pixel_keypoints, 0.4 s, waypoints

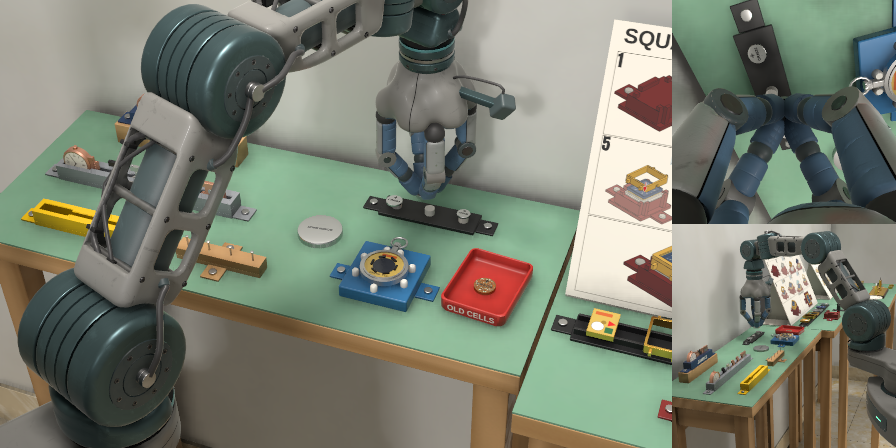R 104 -53 1300, 4 78 63, -99 12 -7, 4, tips 0 -11 159, 12 0 158, 0 12 159, -12 0 158. Camera 847, -5 -78 -63

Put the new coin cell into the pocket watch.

R555356455565487458548491458t500506497i493500496m500491496r506500497
